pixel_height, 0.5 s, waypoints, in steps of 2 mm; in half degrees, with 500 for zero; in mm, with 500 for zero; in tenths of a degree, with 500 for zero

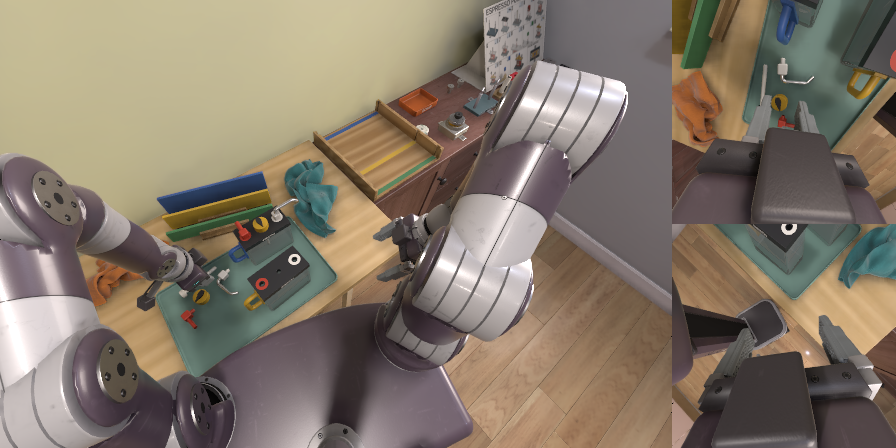R 108 623 297, -57 82 -1, -1 0 100, 94. L -335 685 277, -4 97 25, 72 20 -66, 36. Base. Camera 1753, 0 85 53, 100 0 0

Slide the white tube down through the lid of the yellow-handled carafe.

R381255565500500500500 L169291490490497480500 B500500500
